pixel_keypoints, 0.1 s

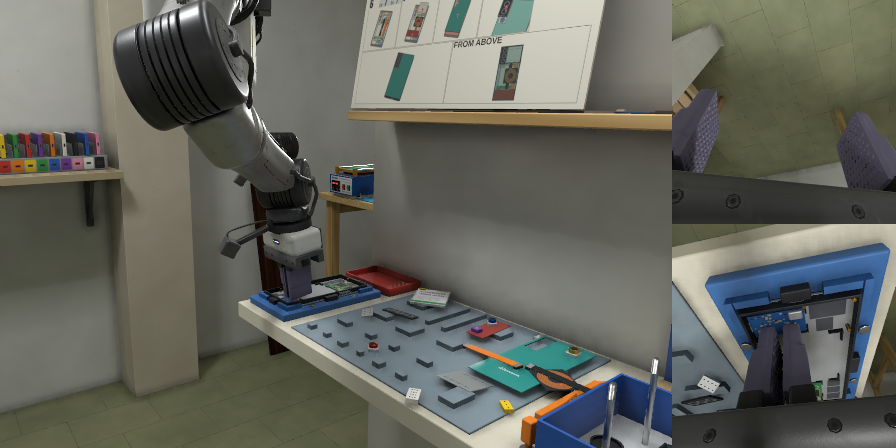R -62 103 878, 10 95 28, -60 -17 78, 5. L -141 -21 1381, -1 98 21, -11 -21 97, 94. Base. Camera 314, 1 -98 -21

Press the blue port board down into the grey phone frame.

R452491501465600503458595499 L443416500 B500500500
